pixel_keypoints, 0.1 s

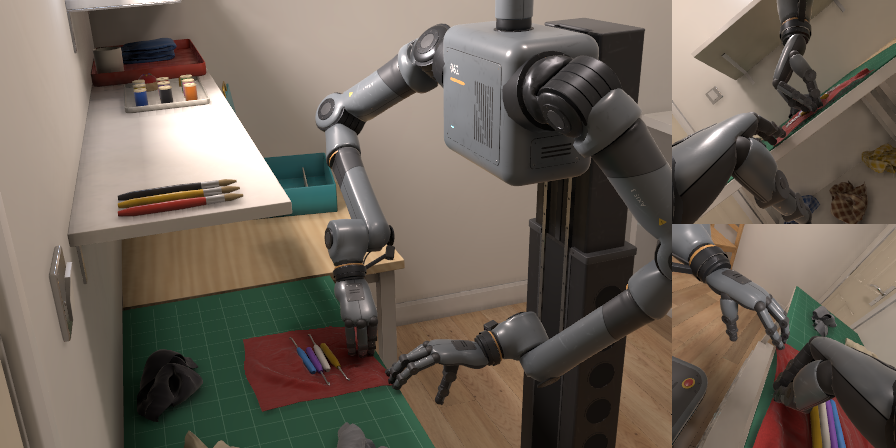R 60 242 1467, 7 92 38, 11 37 -92, 0, tips 16 38 124, 24 49 124, 6 50 126, -13 48 121. L 152 303 1411, -56 80 21, 80 47 37, 96, tips 17 11 122, 29 -104 124, 6 -104 125, -18 -105 121. Base. Camera 1581, -6 -92 -38

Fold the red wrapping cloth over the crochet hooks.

R526598499529676499531684499t503522491i499488496m500491496r500500500 L618664498602754498557720499t500500500i500500500m500501500r500500500 B500500500
